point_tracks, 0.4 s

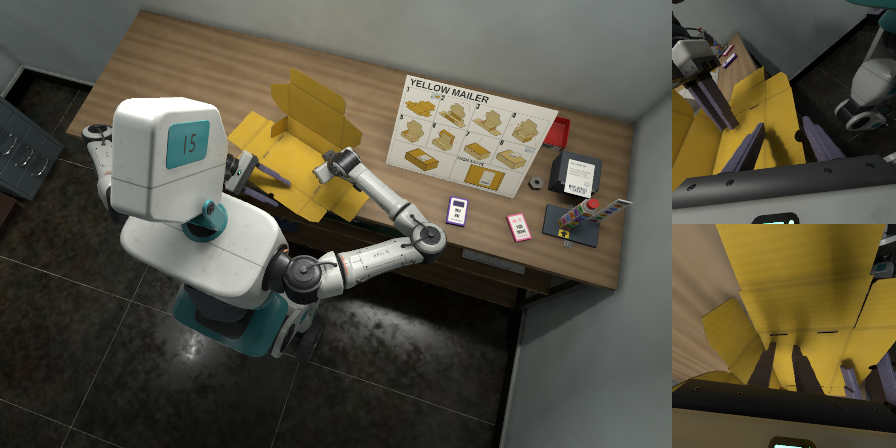R -42 -188 1360, -28 -10 96, -79 58 -17, 30. L -181 -102 1347, 80 41 44, -53 83 17, 70. Base. Camera 2035, -4 -33 -94
0: (332.2, 164.6, 1.245)
1: (328.5, 161.6, 1.364)
2: (316.2, 170.2, 1.355)
10: (246.6, 174.6, 1.295)
11: (272.5, 203.4, 1.355)
12: (286.5, 180.0, 1.339)
base: (0.000, 0.000, 0.000)

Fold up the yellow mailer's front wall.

0: (332.1, 166.8, 1.258)
1: (328.7, 164.2, 1.377)
2: (316.5, 172.7, 1.369)
10: (247.6, 165.5, 1.267)
11: (274.0, 195.3, 1.328)
12: (288.2, 171.3, 1.313)
